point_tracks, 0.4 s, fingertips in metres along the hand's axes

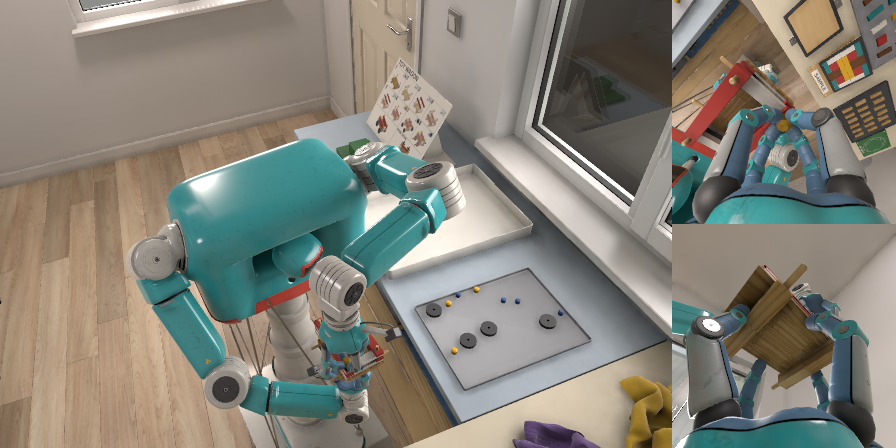R 26 256 1046, -7 -73 -68, 48 57 -67, 93, tips 0 -53 123, 39 0 123, 0 53 123, -41 0 124. L 20 251 956, 8 74 66, 48 55 -68, 10, tips 0 11 122, 11 0 122, 0 -12 122, -12 0 122. Base. Camera 1203, -6 -73 -68
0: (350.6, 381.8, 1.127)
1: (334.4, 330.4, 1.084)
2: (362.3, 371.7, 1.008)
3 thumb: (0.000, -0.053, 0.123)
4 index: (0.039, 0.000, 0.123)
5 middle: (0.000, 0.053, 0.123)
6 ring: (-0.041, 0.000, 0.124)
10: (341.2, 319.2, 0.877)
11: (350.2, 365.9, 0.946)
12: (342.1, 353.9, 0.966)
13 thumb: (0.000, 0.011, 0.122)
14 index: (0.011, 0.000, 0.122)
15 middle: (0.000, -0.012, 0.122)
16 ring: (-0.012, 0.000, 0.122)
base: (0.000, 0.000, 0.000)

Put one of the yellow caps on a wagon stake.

0: (350.6, 381.7, 1.127)
1: (336.0, 332.8, 1.079)
2: (360.3, 368.7, 1.013)
3 thumb: (0.000, -0.014, 0.115)
4 index: (-0.010, 0.006, 0.092)
5 middle: (0.000, -0.001, 0.102)
6 ring: (0.009, 0.006, 0.094)
10: (341.1, 314.7, 0.870)
11: (351.5, 364.0, 0.936)
12: (340.8, 348.3, 0.962)
13 thumb: (0.000, 0.017, 0.122)
14 index: (0.017, 0.000, 0.122)
15 middle: (0.000, -0.017, 0.122)
16 ring: (-0.017, 0.000, 0.123)
